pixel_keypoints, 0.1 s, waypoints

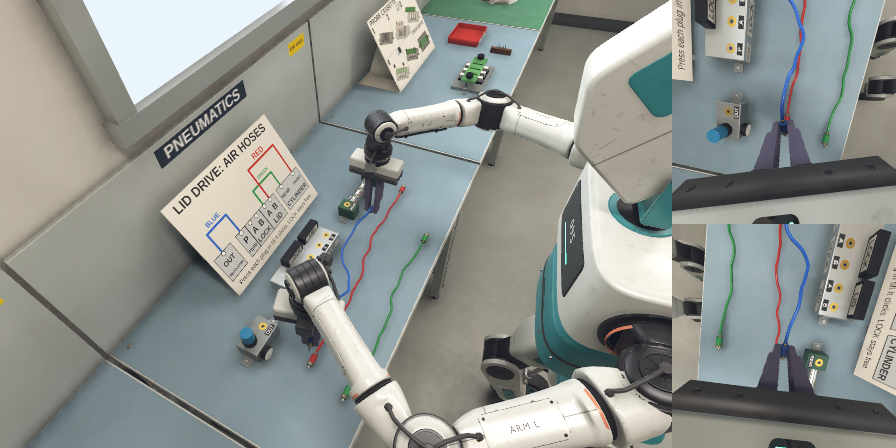R 100 -48 1146, -1 69 72, -90 -32 29, 14. L -54 248 898, -2 59 80, 98 18 -10, 14. Base. Camera 932, -7 -66 -75

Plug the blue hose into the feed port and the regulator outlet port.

R534429495527487480521483477 L468651487469662507459662501 B500500500
